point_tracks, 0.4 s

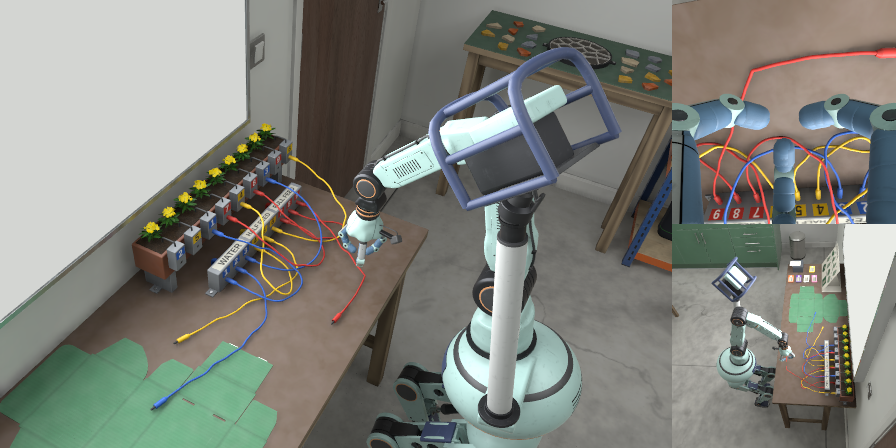R 62 82 1618, -10 73 68, -90 23 -37, 27, tips 0 -21 133, 19 11 133, -18 11 132. Base. Camera 1228, 8 -75 -65
0: (364.9, 220.8, 1.537)
1: (366.9, 252.5, 1.626)
2: (351.0, 256.9, 1.609)
3: (0.000, -0.021, 0.133)
4: (0.019, 0.011, 0.133)
5: (-0.018, 0.011, 0.132)
base: (0.000, 0.000, 0.000)

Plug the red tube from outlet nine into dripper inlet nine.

0: (363.3, 226.3, 1.513)
1: (361.4, 255.8, 1.608)
2: (351.1, 265.5, 1.578)
3: (0.000, -0.022, 0.133)
5: (-0.018, 0.011, 0.133)
